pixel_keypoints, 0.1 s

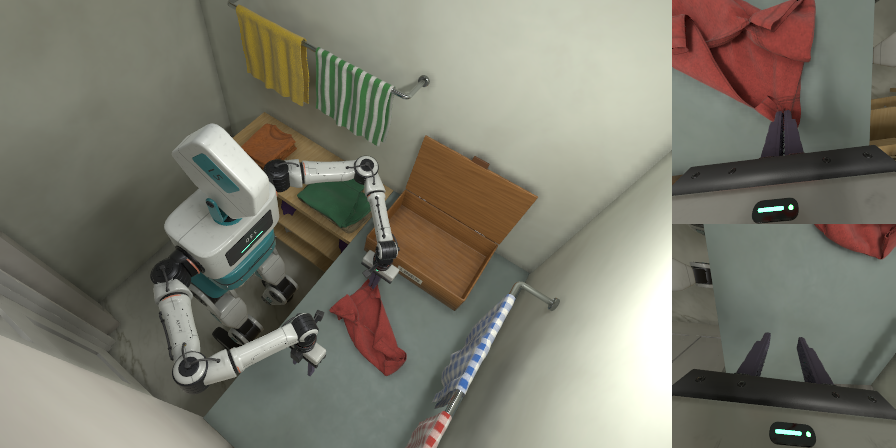R -104 453 1280, -7 66 74, 80 49 -36, 50. L 144 233 1558, -11 56 82, -80 -54 27, 3. Base. Camera 2303, 5 -51 -86

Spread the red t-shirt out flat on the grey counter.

R467685500 L543564506535585504538587506 B500500500
